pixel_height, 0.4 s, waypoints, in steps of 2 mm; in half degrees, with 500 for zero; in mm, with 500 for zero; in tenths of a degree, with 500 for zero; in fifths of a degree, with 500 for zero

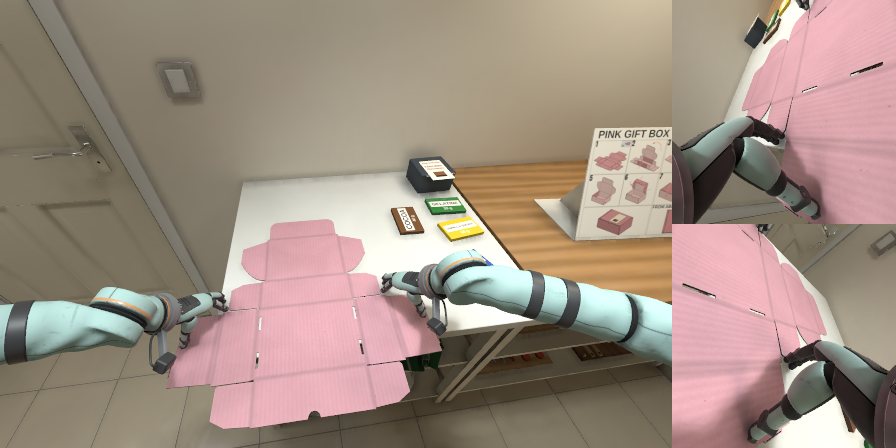R 156 538 333, 13 99 8, -73 4 68, 81, tips 13 -11 103, 18 88 105, 4 87 106. L -264 538 274, -14 99 4, -52 -4 -85, 81, tips 13 11 103, 18 -87 105, 4 -89 106. Base. Head -8 38. Camera 1411, 1 68 73, 100 -1 0

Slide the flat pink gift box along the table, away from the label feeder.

R403293446497499499500t500500500i503505497m500502500 L202318446497501501500t500500500i503494498m501500500 B500500500
